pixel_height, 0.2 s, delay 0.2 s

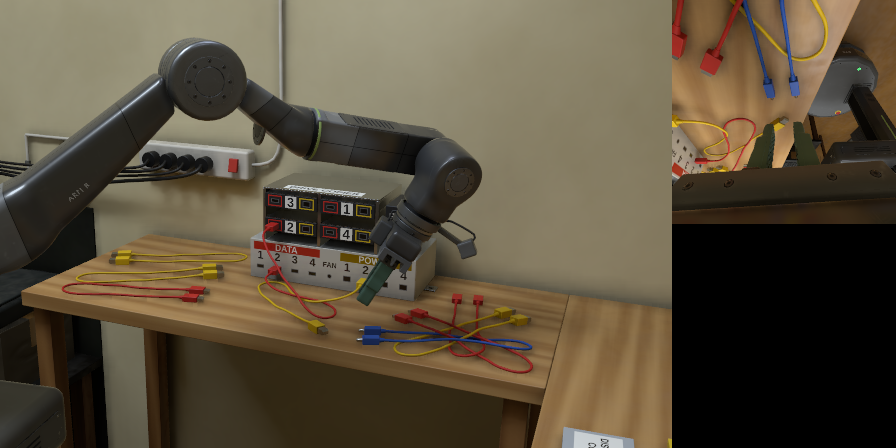R 58 418 1102, -50 87 7, -12 0 -99, 22. Camera 494, 1 27 96, 100 -2 0

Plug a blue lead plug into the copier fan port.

R376314048500481506500
